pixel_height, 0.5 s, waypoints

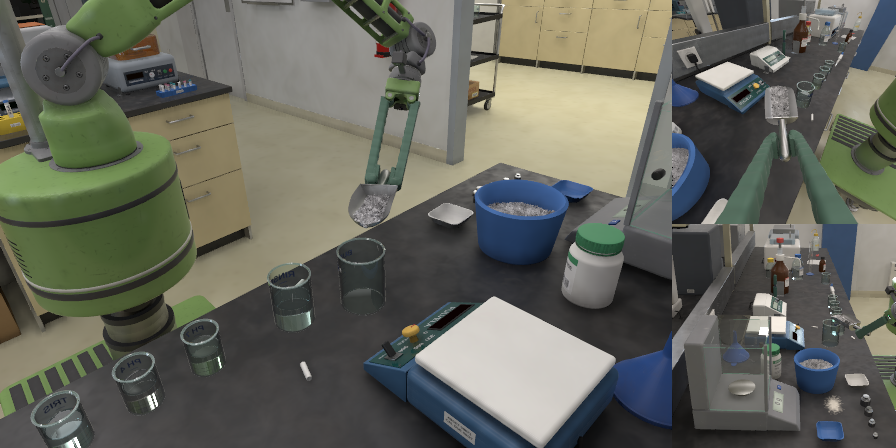R 69 400 878, -27 67 -70, -96 -14 24, 18. Camera 547, -3 49 87, 100 7 0

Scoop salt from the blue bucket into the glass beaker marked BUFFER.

R382179147500502500482
